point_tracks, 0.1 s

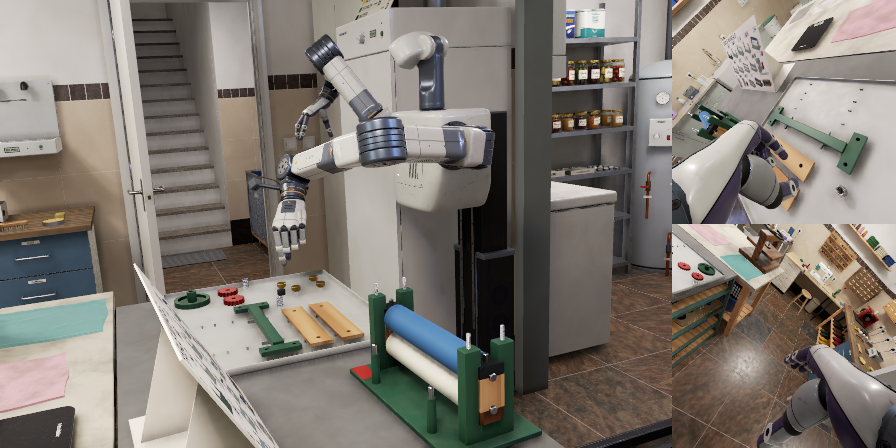R -74 -324 2184, 6 98 20, -93 13 -34, 96, tips 15 -12 123, 21 106 124, 4 106 125, -13 107 122, -28 104 102. L -120 80 1428, 6 98 20, 14 -20 97, 17, tips 15 -24 124, 15 -69 125, 6 -43 74, -10 -40 66, -21 -39 59. Base. Camera 501, -6 -98 -20
0: (312.5, 101.1, 2.159)
1: (329.5, 133.3, 2.204)
2: (299.6, 135.8, 2.164)
3: (0.015, -0.012, 0.123)
4: (0.021, 0.106, 0.124)
5: (0.004, 0.106, 0.125)
6: (-0.013, 0.107, 0.122)
7: (-0.028, 0.104, 0.102)
10: (280.9, 207.2, 1.404)
11: (286.5, 254.5, 1.446)
12: (283.1, 258.5, 1.410)
13: (0.015, -0.024, 0.124)
14: (0.015, -0.069, 0.125)
15: (0.006, -0.043, 0.074)
16: (-0.010, -0.040, 0.066)
17: (-0.021, -0.039, 0.059)
base: (0.000, 0.000, 0.000)

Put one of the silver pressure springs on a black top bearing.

0: (312.5, 101.1, 2.159)
1: (329.5, 133.2, 2.203)
2: (299.6, 135.7, 2.163)
10: (274.7, 217.5, 1.447)
11: (280.5, 263.0, 1.490)
12: (276.5, 267.2, 1.454)
